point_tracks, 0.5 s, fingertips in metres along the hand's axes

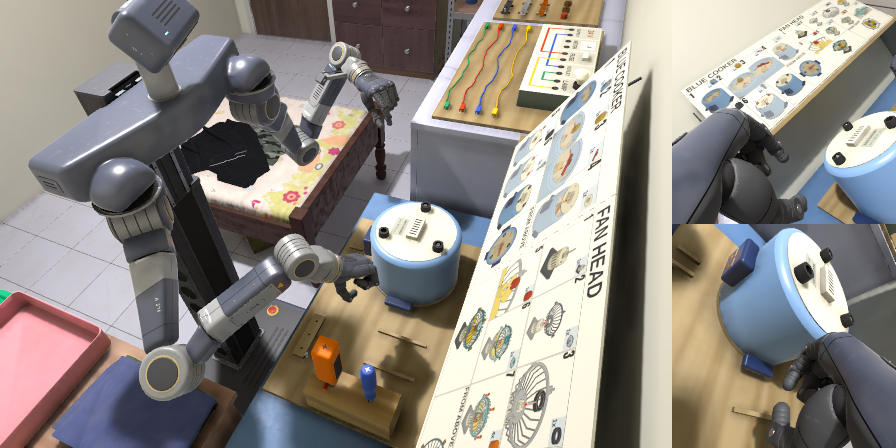R 55 154 1036, 30 78 55, 68 -58 46, 5, tips 18 33 106, 18 62 108, 6 44 74, -10 40 66, -21 39 59. L 126 -265 1213, 38 91 16, -31 -4 95, 22, tips 15 -21 124, 15 -73 126, 7 -44 74, -10 -40 66, -21 -40 59. Base. Camera 1003, -10 -70 -71
0: (344.3, 251.9, 0.969)
1: (356.0, 295.7, 1.030)
2: (363.2, 288.5, 1.041)
3 thumb: (0.018, 0.033, 0.106)
4 index: (0.018, 0.062, 0.108)
5 middle: (0.006, 0.044, 0.074)
6 ring: (-0.010, 0.040, 0.066)
7 little: (-0.021, 0.039, 0.059)
10: (366.4, 76.9, 1.194)
11: (380.0, 122.6, 1.233)
12: (386.7, 119.8, 1.193)
13 thumb: (0.015, -0.021, 0.124)
14 index: (0.015, -0.073, 0.126)
15 middle: (0.007, -0.044, 0.074)
16 ring: (-0.010, -0.040, 0.066)
17 little: (-0.021, -0.040, 0.059)
base: (0.000, 0.000, 0.000)

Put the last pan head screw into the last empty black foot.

0: (309.8, 293.0, 0.987)
1: (320.5, 332.6, 1.052)
2: (328.3, 325.4, 1.063)
4 index: (0.017, 0.061, 0.108)
5 middle: (0.006, 0.043, 0.074)
6 ring: (-0.010, 0.040, 0.065)
7 little: (-0.021, 0.038, 0.059)
10: (366.3, 76.9, 1.194)
11: (380.0, 122.6, 1.233)
12: (386.7, 119.8, 1.192)
13 thumb: (0.016, -0.021, 0.124)
15 middle: (0.007, -0.044, 0.075)
16 ring: (-0.010, -0.040, 0.065)
